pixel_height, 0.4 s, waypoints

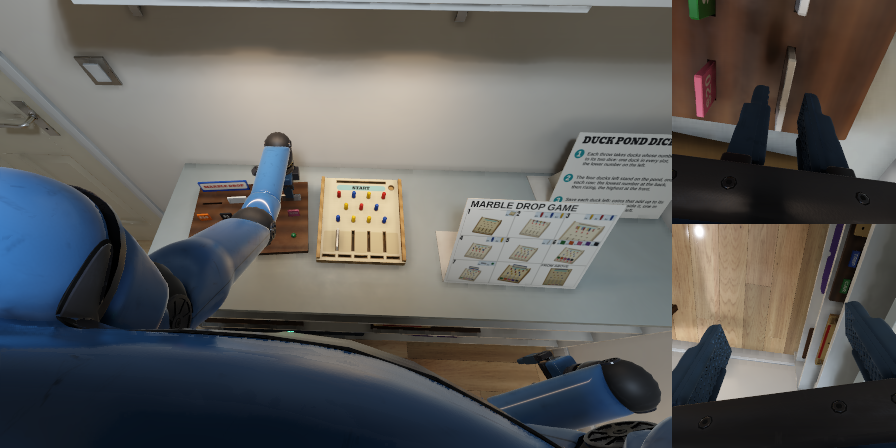R 479 749 -2, 0 100 0, -31 0 95, 94. L -168 803 600, 0 100 0, -5 0 100, 26. Base. Camera 876, 0 87 50, 100 0 0

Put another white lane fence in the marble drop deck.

R538383127 L290195045500499500500 B500500500
